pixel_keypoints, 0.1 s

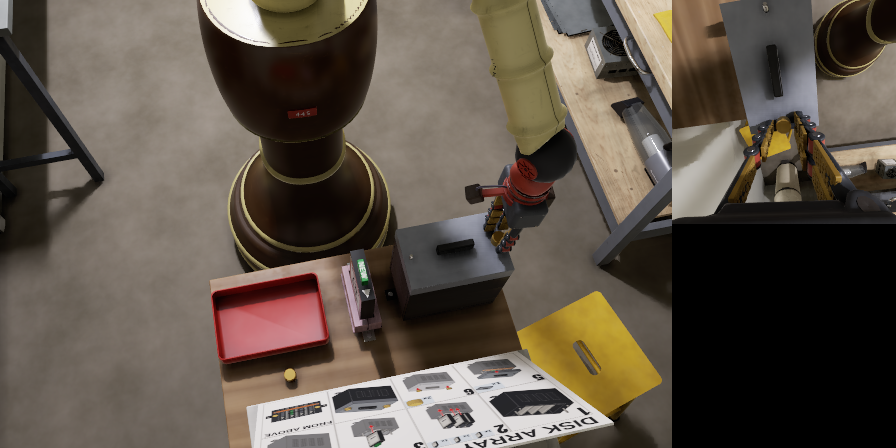R 295 19 1139, 1 42 91, -10 -90 42, 33. Base. Camera 1260, -2 -43 -90

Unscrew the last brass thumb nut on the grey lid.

R679469500657533501667497499 B500500500
